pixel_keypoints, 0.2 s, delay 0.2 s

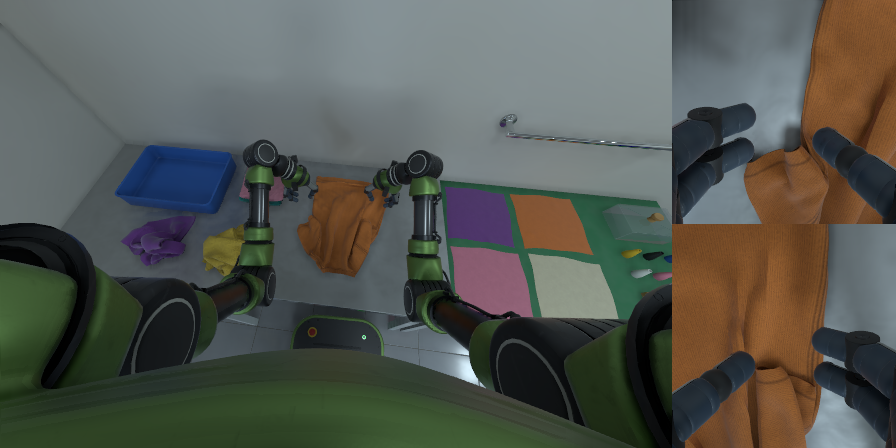R 154 -85 822, -5 39 92, 96 27 -6, 34, tips 0 -26 145, 12 25 147, -12 25 146. L -118 -100 830, 7 39 92, 100 -5 -6, 34, tips 0 26 145, 12 -25 147, -12 -25 147. Base. Head 5 62. Camera 784, 0 -47 -88

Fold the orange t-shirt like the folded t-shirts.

R542443485526467488543474486t500500500i500500500m500501500 L459439479476466482458469482i500499500m500499500 B500500500
